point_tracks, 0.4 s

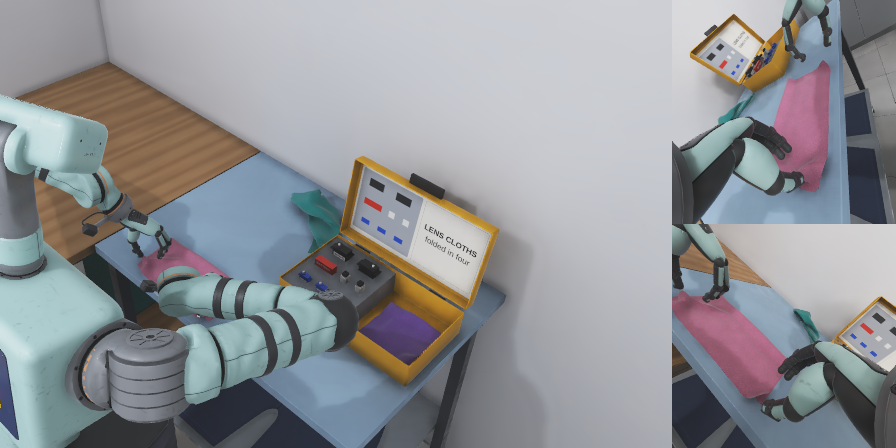R -259 160 1418, -15 62 77, 51 -62 60, 39, tips 13 14 104, 18 65 105, 3 66 105. L -407 64 1538, -6 76 65, -100 0 -9, 28, tips 12 -19 104, 18 -60 105, 3 -60 105. Base. Camera 1910, 6 -76 -65
0: (207.5, 268.6, 1.325)
1: (197.7, 312.6, 1.400)
2: (215.7, 292.5, 1.435)
3: (0.013, 0.014, 0.104)
4: (0.018, 0.065, 0.105)
5: (0.003, 0.066, 0.105)
10: (142.4, 210.2, 1.460)
11: (137.8, 252.4, 1.536)
12: (160.3, 252.2, 1.541)
13: (0.012, -0.019, 0.104)
14: (0.018, -0.060, 0.105)
15: (0.003, -0.060, 0.105)
base: (0.000, 0.000, 0.000)

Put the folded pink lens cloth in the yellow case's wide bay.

0: (206.2, 254.3, 1.330)
1: (197.4, 302.7, 1.398)
2: (210.3, 281.2, 1.438)
4: (0.018, 0.066, 0.105)
10: (141.0, 202.1, 1.451)
11: (136.3, 245.1, 1.527)
12: (159.2, 244.9, 1.532)
13: (0.013, -0.019, 0.104)
